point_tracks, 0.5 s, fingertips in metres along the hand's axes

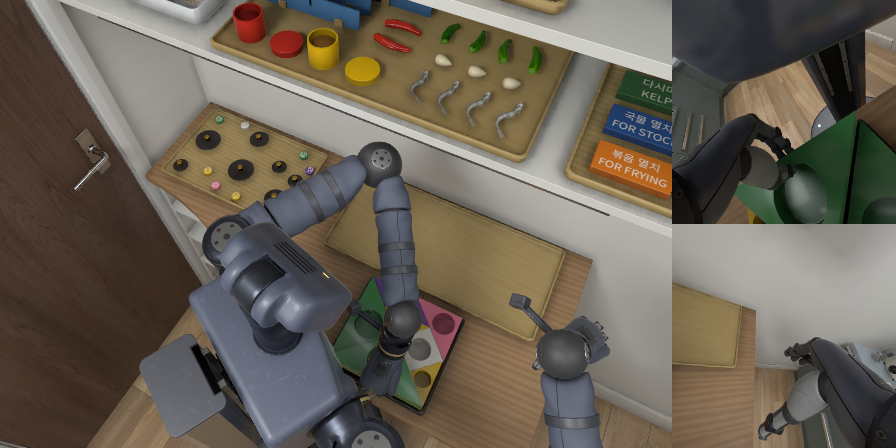R 425 233 970, 3 51 86, 84 -48 26, 96, tips 15 -12 123, 21 106 124, 4 106 125, -13 107 122, -28 104 102. L 84 346 1139, 9 43 90, 48 -81 34, 7, tips 15 -34 125, 24 -56 125, 7 -56 125, -11 -43 56, -22 -42 50. Base. Camera 2043, -3 -51 -86
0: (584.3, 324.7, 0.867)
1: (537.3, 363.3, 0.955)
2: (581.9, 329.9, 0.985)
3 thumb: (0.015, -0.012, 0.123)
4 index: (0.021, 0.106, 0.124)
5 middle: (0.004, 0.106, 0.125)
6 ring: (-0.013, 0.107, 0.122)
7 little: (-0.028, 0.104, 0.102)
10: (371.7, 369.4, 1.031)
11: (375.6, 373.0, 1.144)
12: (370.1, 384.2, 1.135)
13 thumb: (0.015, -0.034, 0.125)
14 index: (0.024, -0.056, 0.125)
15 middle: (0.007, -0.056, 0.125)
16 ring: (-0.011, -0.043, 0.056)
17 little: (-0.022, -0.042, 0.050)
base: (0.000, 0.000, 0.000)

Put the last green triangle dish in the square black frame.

0: (584.0, 324.4, 0.867)
1: (537.1, 363.0, 0.955)
2: (581.6, 329.6, 0.985)
10: (372.5, 370.8, 1.054)
11: (375.6, 375.7, 1.165)
12: (371.6, 383.8, 1.158)
13 thumb: (0.016, -0.055, 0.117)
14 index: (0.022, -0.049, 0.122)
15 middle: (0.006, -0.046, 0.120)
16 ring: (-0.011, -0.043, 0.055)
17 little: (-0.021, -0.042, 0.050)
